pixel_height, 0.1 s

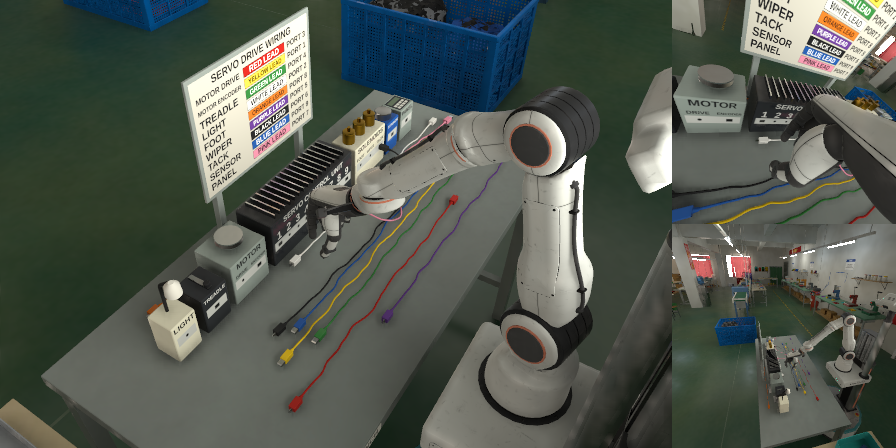R -50 984 1017, -21 98 -4, -42 -6 90, 25, tips 21 34 176, 22 100 178, 9 62 106, -14 57 94, -31 55 85. Base. Camera 1095, -1 67 74, 100 1 0

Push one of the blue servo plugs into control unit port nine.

R315252108497481501501t500500500i500500500m500500500r500500500l501501499 B500500500
